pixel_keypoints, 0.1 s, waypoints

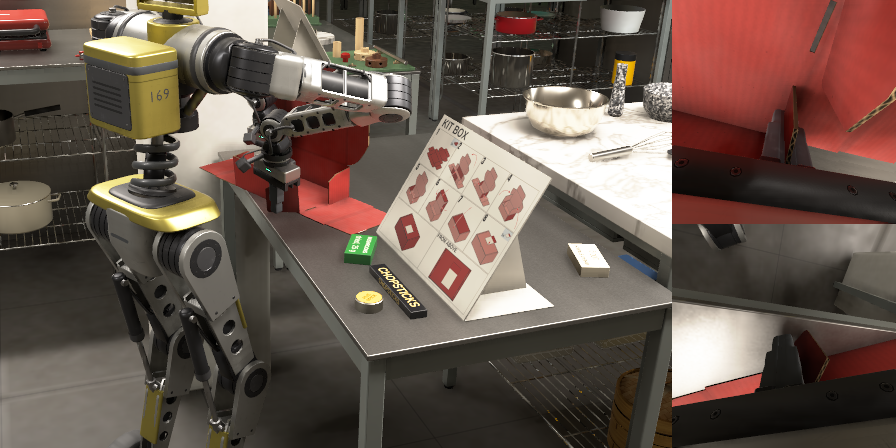R -138 -40 2024, -4 85 53, -70 -40 59, 0. L -160 -143 2278, 12 84 53, -75 -28 61, 2. Base. Camera 1583, 2 -92 -39

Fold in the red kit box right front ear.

R457412488456485485450480485 L431361502437421501441423503
